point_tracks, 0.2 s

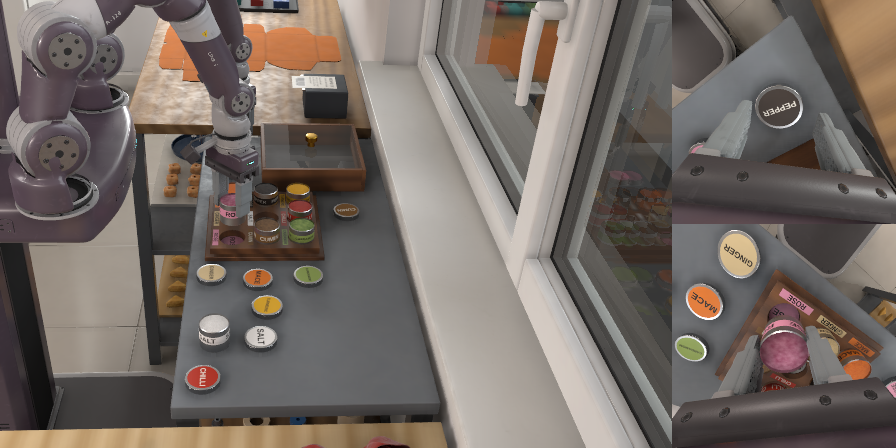R -199 -39 1473, -7 84 54, -76 -40 51, 48. L -242 -214 1857, -6 83 55, 64 -39 66, 70. Base. Camera 893, 6 -83 -55
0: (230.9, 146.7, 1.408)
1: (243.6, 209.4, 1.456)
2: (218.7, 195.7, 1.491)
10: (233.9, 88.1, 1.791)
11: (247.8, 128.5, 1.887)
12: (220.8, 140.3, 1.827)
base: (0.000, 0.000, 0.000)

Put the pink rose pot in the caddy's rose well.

0: (230.5, 147.0, 1.407)
1: (241.5, 208.6, 1.458)
2: (220.2, 196.8, 1.488)
10: (233.7, 88.0, 1.790)
11: (247.6, 128.5, 1.886)
12: (220.6, 140.3, 1.826)
